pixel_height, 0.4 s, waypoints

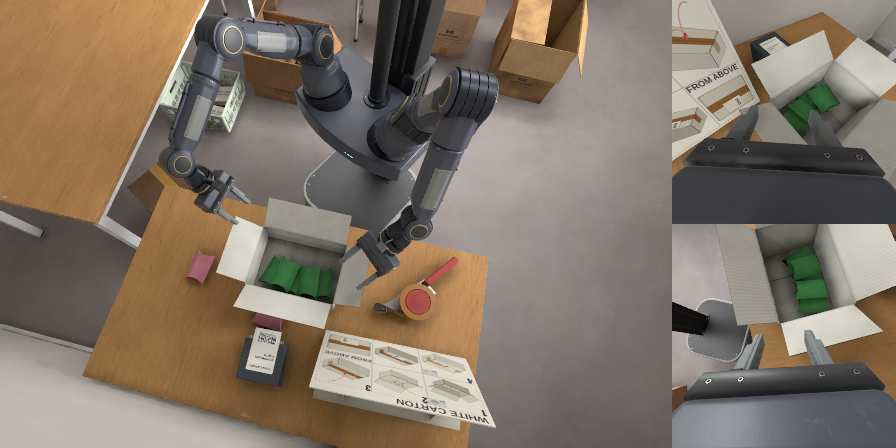R -280 1022 417, 50 83 -24, -41 -1 -91, 58. L 37 1020 238, -67 62 -41, -55 -4 84, 73. Base. Camera 1226, -1 94 35, 100 1 0

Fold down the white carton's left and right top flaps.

R213227180488525480448 L351278189511467494537 B500500500
